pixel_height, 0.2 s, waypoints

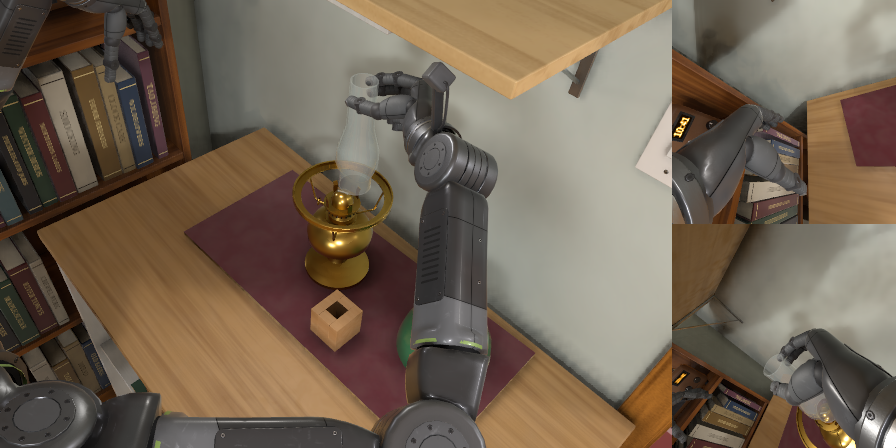R 66 458 695, -77 26 58, 60 0 80, 33, tips 15 22 124, 23 70 125, 5 70 125, -10 42 56, -22 42 51. L -294 500 832, 0 100 0, -38 0 -93, 96, tips 15 12 123, 21 -106 124, 4 -106 125, -13 -107 122, -28 -104 102. Base. Camera 850, 4 72 69, 100 -5 0

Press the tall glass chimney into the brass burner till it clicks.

R352096381500500500485t505543481i498477493m500478491r500499501l500500500 L133056351 B500500500
